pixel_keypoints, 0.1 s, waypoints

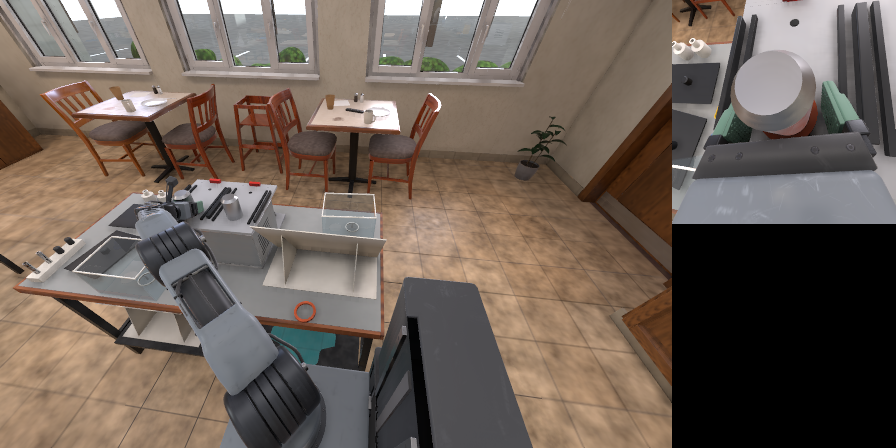R -542 -63 895, -4 -24 97, 100 -3 4, 82. Base. Head -83 43. Camera 1529, 0 -73 -68

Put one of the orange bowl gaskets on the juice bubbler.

R328475481335466484364465484 B500500500 E501500
